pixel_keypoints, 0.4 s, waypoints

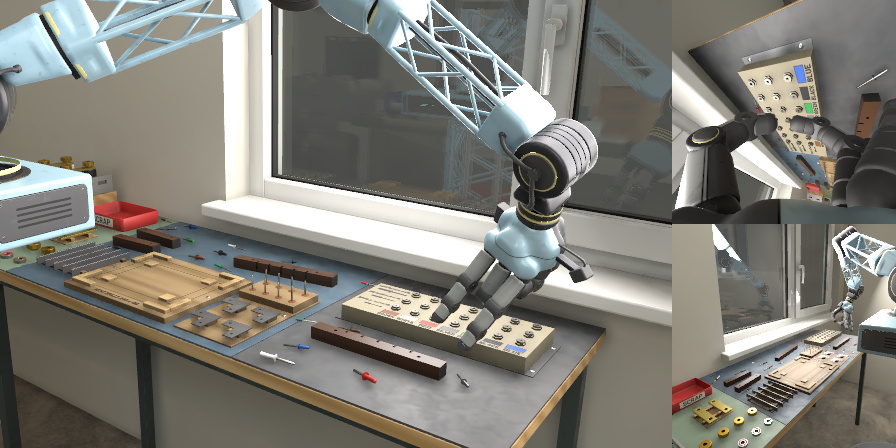R 273 117 1088, -3 73 69, -82 37 -43, 15, tips 0 -20 158, 30 125 157, 0 18 160, -30 122 159. Camera 509, 2 -96 -27

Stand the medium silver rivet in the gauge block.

R659562483657671444640675447t500500500i500500500m500500500r500503498
